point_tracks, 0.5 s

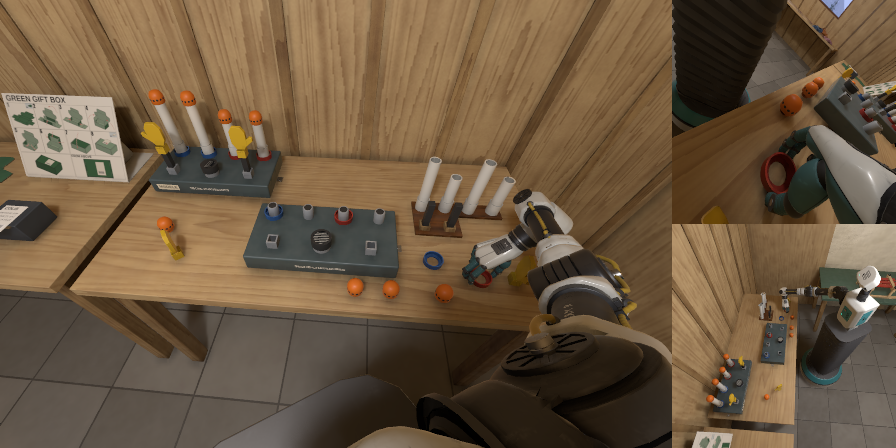R 413 149 809, 0 66 75, -98 14 -12, 55, tips 15 11 125, 24 81 126, 6 80 126, -10 40 66, -22 39 59. Base. Head -25 48. Camera 721, 0 -66 -75
0: (498.5, 250.5, 0.719)
1: (492.7, 273.3, 0.813)
2: (468.2, 277.6, 0.804)
3: (0.015, 0.011, 0.125)
4: (0.024, 0.081, 0.126)
5: (0.006, 0.080, 0.126)
6: (-0.010, 0.040, 0.066)
7: (-0.022, 0.039, 0.059)
base: (0.000, 0.000, 0.000)
head: (-0.435, 0.839)

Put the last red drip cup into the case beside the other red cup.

0: (498.4, 250.5, 0.719)
1: (489.9, 273.8, 0.812)
2: (471.0, 277.1, 0.805)
3: (0.016, 0.021, 0.124)
4: (0.024, 0.075, 0.126)
5: (0.006, 0.073, 0.125)
6: (-0.010, 0.040, 0.064)
7: (-0.021, 0.039, 0.058)
